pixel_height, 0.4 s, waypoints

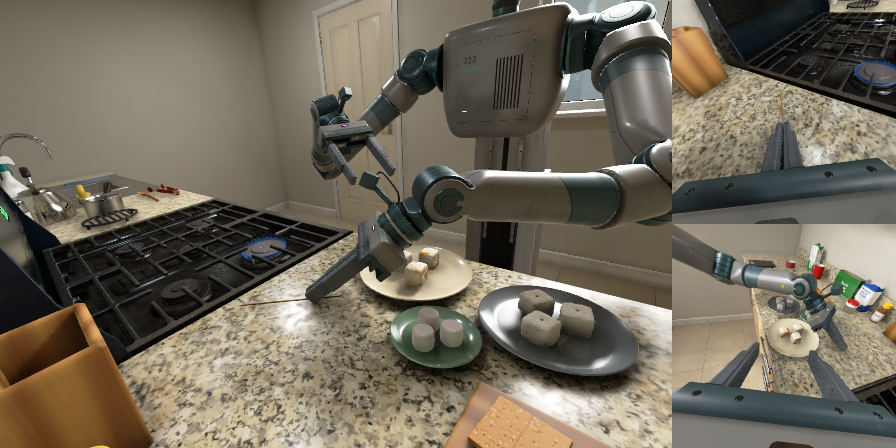R 64 152 682, 35 55 -76, -91 0 -42, 90. L -68 291 437, -80 60 4, 5 0 100, 2. Camera 308, -4 36 93, 99 11 0

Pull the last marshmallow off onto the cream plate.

R371172156 L315292017500500500498
